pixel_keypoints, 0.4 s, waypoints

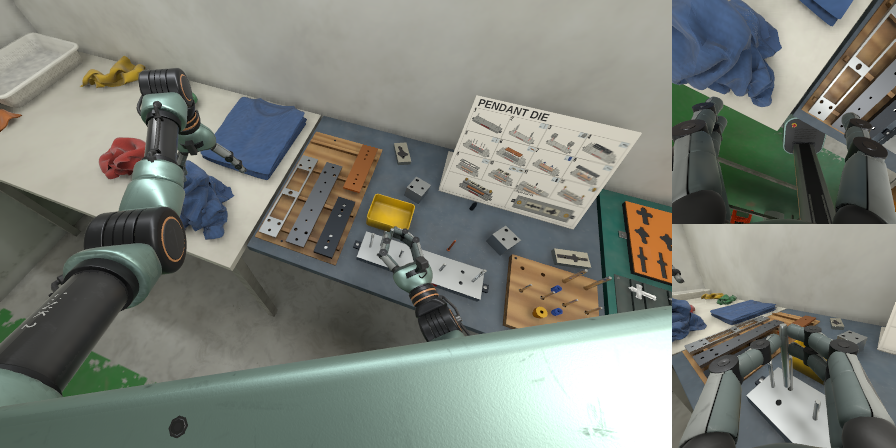R 142 30 740, -32 -79 52, 95 -28 16, 5, tips 0 -11 145, 12 11 146, -12 11 146. L -319 -136 760, 0 50 86, 99 -12 7, 126, tips 0 75 145, 12 -74 147, -12 -74 147. Base. Camera 807, 0 -50 -87

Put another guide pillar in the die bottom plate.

R568588559544530555550526553t500510496i500493497m500493498 L357367500 B500500500
